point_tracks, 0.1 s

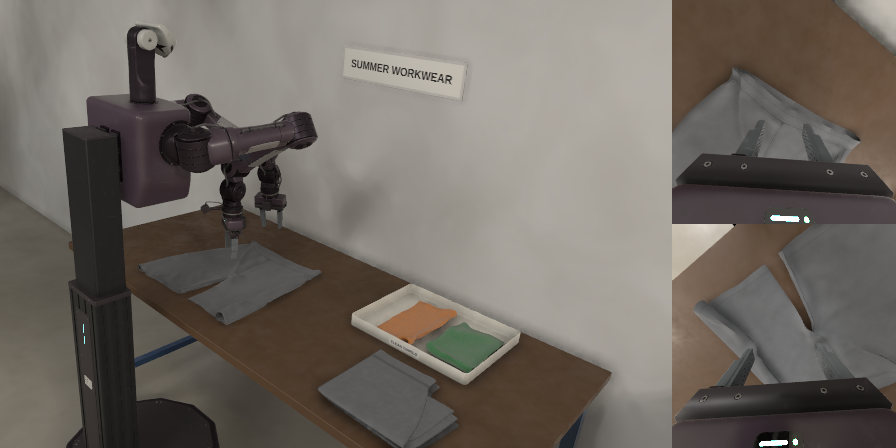R -349 85 1919, -9 94 34, -36 -35 87, 87. L -243 0 2188, 0 89 46, 96 12 -24, 53. Base. Camera 1757, 8 -93 -36
0: (231.1, 214.5, 1.878)
1: (233.4, 254.8, 1.873)
2: (226.9, 242.3, 1.965)
10: (269.2, 194.3, 2.133)
11: (280.0, 224.2, 2.180)
12: (261.9, 221.9, 2.197)
base: (0.000, 0.000, 0.000)

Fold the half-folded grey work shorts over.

0: (216.4, 219.1, 1.864)
1: (221.2, 259.8, 1.860)
2: (210.3, 246.6, 1.951)
10: (270.7, 198.4, 2.120)
11: (282.0, 228.6, 2.164)
12: (264.1, 225.2, 2.190)
